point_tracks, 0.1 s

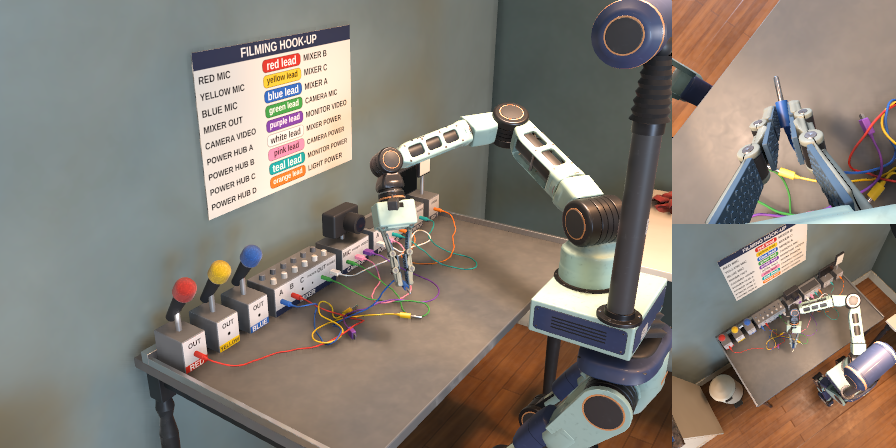R 160 127 1606, 14 98 -13, -97 11 -20, 12. Base. Camera 899, -3 -92 -39
0: (395.0, 226.7, 1.621)
1: (408.9, 275.5, 1.609)
2: (395.9, 277.1, 1.602)
base: (0.000, 0.000, 0.000)

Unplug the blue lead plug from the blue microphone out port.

0: (398.8, 237.3, 1.625)
1: (413.7, 285.4, 1.615)
2: (406.3, 287.1, 1.608)
